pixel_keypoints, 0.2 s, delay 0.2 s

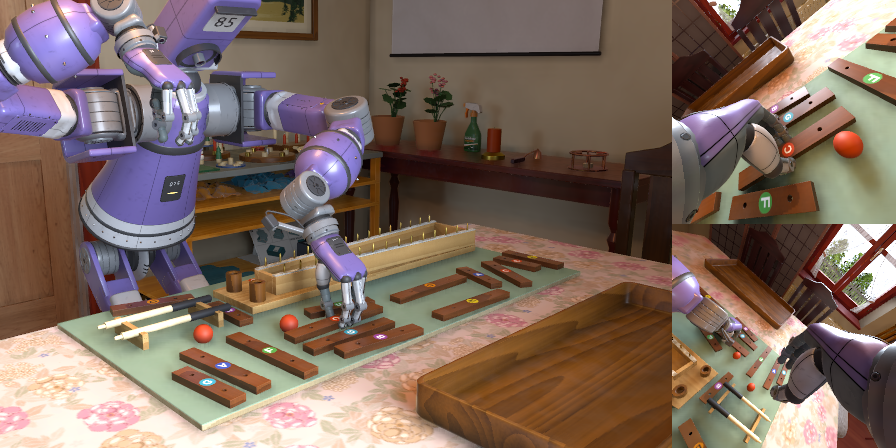R -259 -141 1085, 0 97 23, 80 14 -59, 36, tips 15 21 124, 24 72 125, 6 72 125, -10 40 67. L 4 159 1169, -1 97 23, -68 -17 71, 24, tips 15 -27 124, 24 -66 125, 6 -66 125, -10 -40 61. Base. Camera 448, 0 -97 -23

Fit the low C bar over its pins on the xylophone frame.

R334251500326365501350368499t500500500i500501500m500500500r500500500 L502527498496625494507631502t501489498i499506499m500506498r500499495 B500500500
